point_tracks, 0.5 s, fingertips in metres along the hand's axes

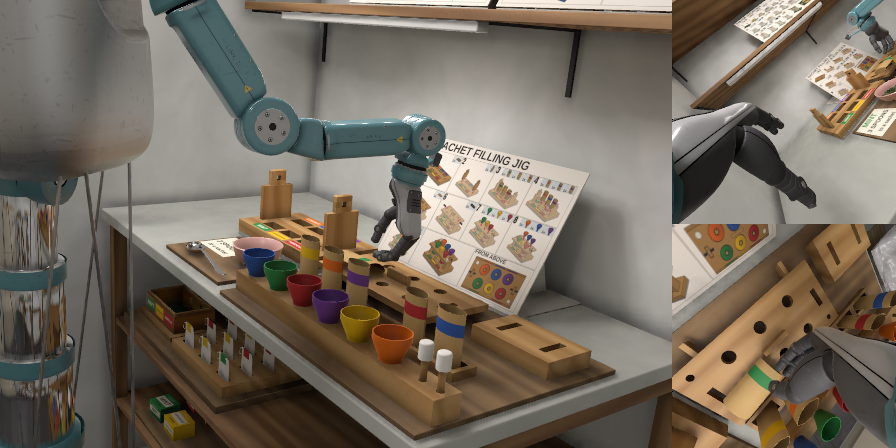R 82 39 1371, -57 55 61, 30 83 -48, 17, tips 16 31 124, 21 62 125, 4 64 125. L -490 -219 1692, 44 82 36, -86 50 -10, 96, tips 15 12 123, 21 -106 124, 4 -106 125. Base. Camera 495, 7 -96 -26
0: (420.1, 207.5, 1.298)
1: (375.7, 235.7, 1.380)
2: (382.2, 252.4, 1.363)
3 thumb: (0.016, 0.031, 0.124)
4 index: (0.021, 0.062, 0.125)
5 middle: (0.004, 0.064, 0.125)
10: (92.7, 81.1, 1.649)
11: (99.1, 140.1, 1.686)
12: (144.0, 115.6, 1.698)
13 thumb: (0.015, 0.012, 0.123)
14 index: (0.021, -0.106, 0.124)
15 middle: (0.004, -0.106, 0.125)
base: (0.000, 0.000, 0.000)

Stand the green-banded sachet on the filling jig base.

0: (425.5, 223.2, 1.286)
1: (379.1, 242.0, 1.374)
2: (384.5, 261.4, 1.359)
3 thumb: (0.015, 0.029, 0.125)
4 index: (0.021, 0.064, 0.126)
10: (92.7, 81.1, 1.649)
11: (99.1, 140.1, 1.686)
12: (144.1, 115.6, 1.698)
